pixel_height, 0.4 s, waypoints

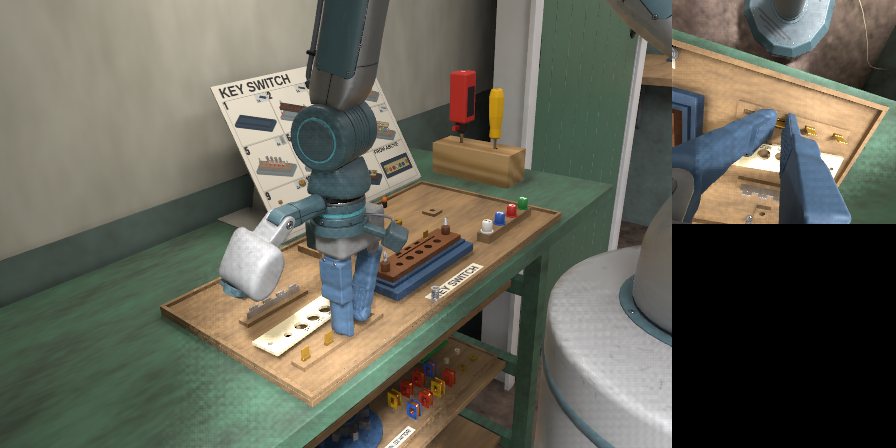R -13 415 637, 0 100 -1, -68 -1 -73, 11. Camera 442, -2 40 92, 100 6 0

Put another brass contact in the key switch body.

R344320030501500500496
